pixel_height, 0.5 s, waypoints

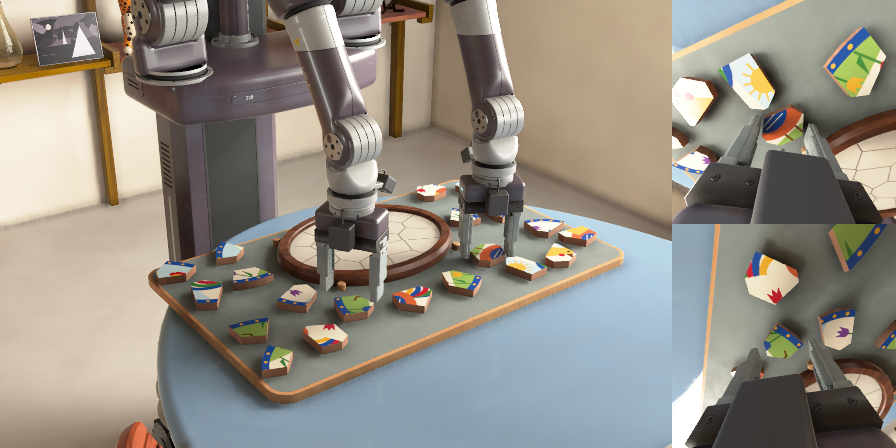R 21 630 1122, 0 100 0, -91 0 40, 68. L 246 654 1290, 0 100 -1, -100 0 -9, 63. Base. Camera 688, 0 43 90, 100 0 0

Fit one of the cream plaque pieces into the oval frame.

R350285058 L486243041500500500482 B500500500
